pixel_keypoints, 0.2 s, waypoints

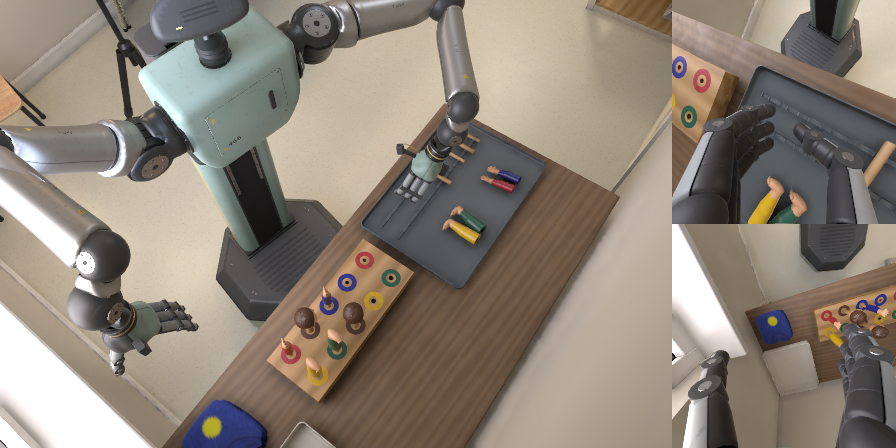R -339 219 1023, 6 43 90, 76 -60 24, 126, tips 0 -75 145, 23 74 147, 0 74 147, -23 74 147. L 198 -97 1536, -39 57 72, 25 -69 68, 21, tips 0 20 145, 23 -18 146, 0 -19 147, -23 -19 146. Base. Camera 1454, -6 -44 -90

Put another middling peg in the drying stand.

R291649500i500500500m500500500r500500500 L594393509579428511575439516t500500499i500500500m500500500r500500500 B500500500
